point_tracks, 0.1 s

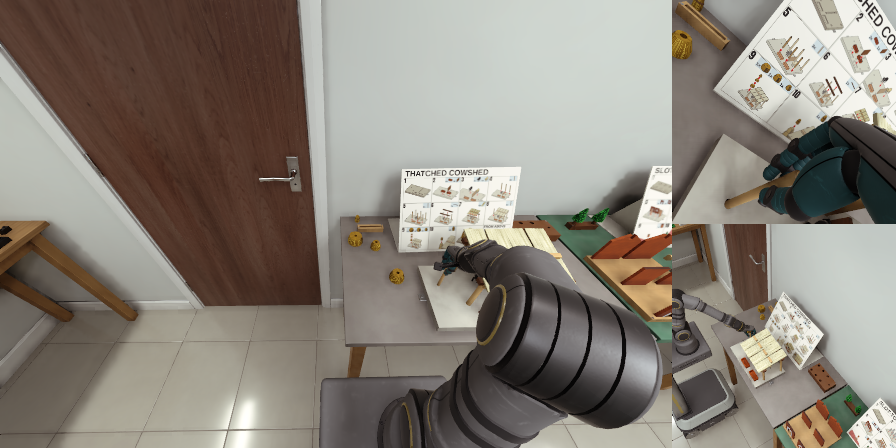R 324 132 676, 2 72 69, 25 -68 69, 6, tips 13 28 105, 21 46 106, 6 48 106. Base. Camera 663, 0 -74 -68
0: (460.3, 240.7, 0.593)
1: (446.1, 271.7, 0.667)
2: (445.3, 264.5, 0.685)
3: (0.013, 0.028, 0.105)
4: (0.021, 0.046, 0.106)
5: (0.006, 0.048, 0.106)
base: (0.000, 0.000, 0.000)

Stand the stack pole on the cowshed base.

0: (463.2, 235.2, 0.579)
1: (448.5, 269.8, 0.648)
2: (447.2, 258.1, 0.677)
3: (0.013, 0.022, 0.105)
4: (0.020, 0.056, 0.106)
5: (0.006, 0.057, 0.106)
